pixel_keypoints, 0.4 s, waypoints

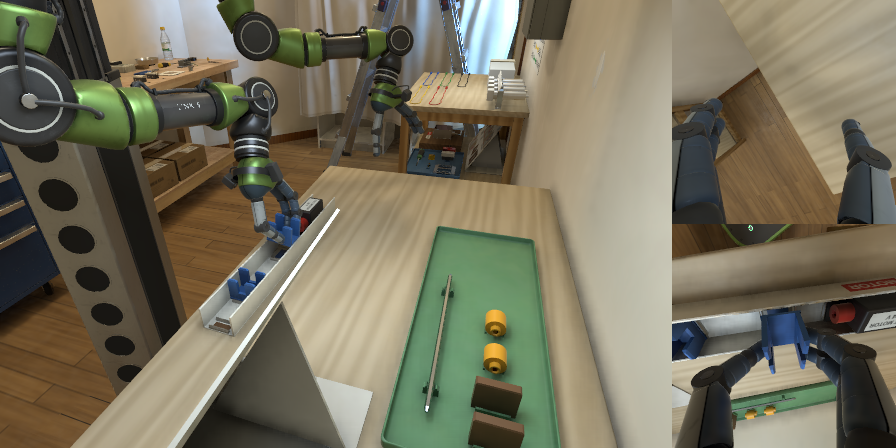R -97 9 764, 35 81 47, 34 -58 74, 31, tips 0 -24 144, 12 24 146, -12 25 147. L 165 -226 1078, 32 85 42, -80 48 -36, 126, tips 0 75 145, 12 -74 147, -12 -74 147. Base. Camera 454, -2 -86 -50

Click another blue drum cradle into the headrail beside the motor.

R415432518443520515452503501t500531486i500474490m500473489 L548307500540389500580356500 B500500500
